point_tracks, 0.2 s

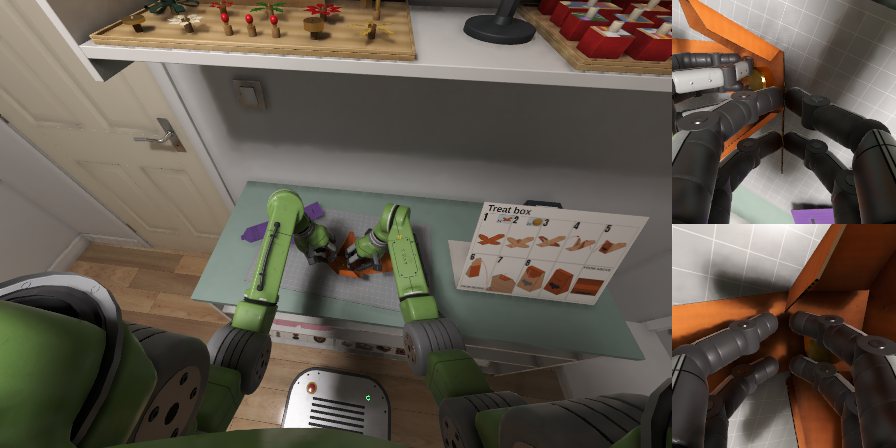R 65 134 838, -37 58 72, -92 -13 -37, 7, tips 18 -11 146, 18 12 146, -18 12 147, -18 -12 146. L -29 92 757, 34 51 79, -93 30 20, 0, tips 18 7 147, 18 -8 147, -18 -8 147, -18 6 147. Base. Camera 1580, 0 -59 -81
0: (371.1, 244.1, 0.751)
1: (357.7, 262.7, 0.843)
2: (350.6, 262.2, 0.833)
3: (0.018, -0.011, 0.146)
4: (0.018, 0.012, 0.146)
5: (-0.018, 0.012, 0.147)
6: (-0.018, -0.012, 0.146)
10: (309.0, 234.3, 0.662)
11: (322.5, 253.8, 0.759)
12: (328.5, 252.0, 0.755)
13: (0.018, 0.007, 0.147)
14: (0.018, -0.008, 0.147)
15: (-0.018, -0.008, 0.147)
16: (-0.018, 0.006, 0.147)
base: (0.000, 0.000, 0.000)

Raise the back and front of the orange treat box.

0: (371.1, 244.8, 0.753)
1: (358.8, 263.4, 0.846)
2: (349.6, 262.7, 0.833)
3: (0.018, -0.019, 0.149)
4: (0.018, 0.012, 0.147)
6: (-0.018, -0.012, 0.147)
10: (312.8, 232.4, 0.658)
11: (325.6, 252.3, 0.754)
12: (331.7, 250.5, 0.750)
13: (0.018, -0.001, 0.143)
14: (0.018, 0.004, 0.141)
15: (-0.018, 0.004, 0.141)
16: (-0.018, -0.007, 0.140)
